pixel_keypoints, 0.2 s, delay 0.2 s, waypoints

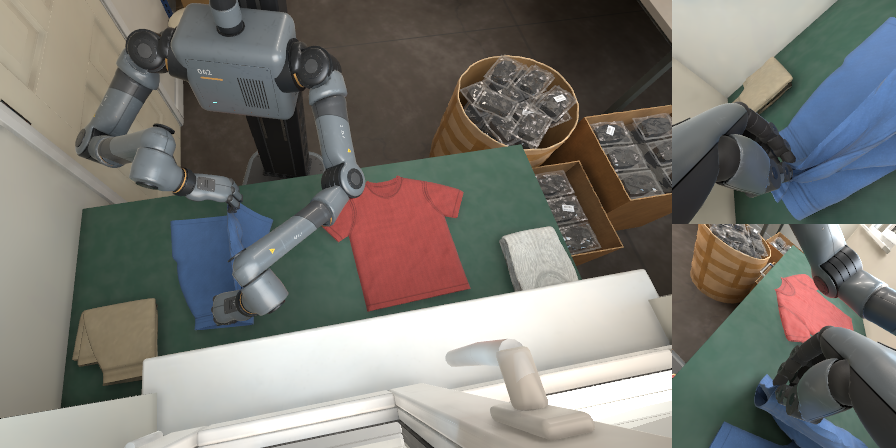R -294 -64 917, -4 37 93, 100 -7 7, 0, tips 17 52 119, 25 62 123, 6 60 123, -14 59 121. L -249 211 868, -1 38 93, 99 -14 7, 0, tips 15 -49 122, 25 -62 124, 6 -63 124, -14 -59 121. Base. Camera 974, 1 -38 -93

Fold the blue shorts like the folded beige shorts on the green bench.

R359436512370468511378467511t504521487i499484494m500492497r500500500 L378612505397623505389624505t507471483i499517494m500511496r500500499 B501500500
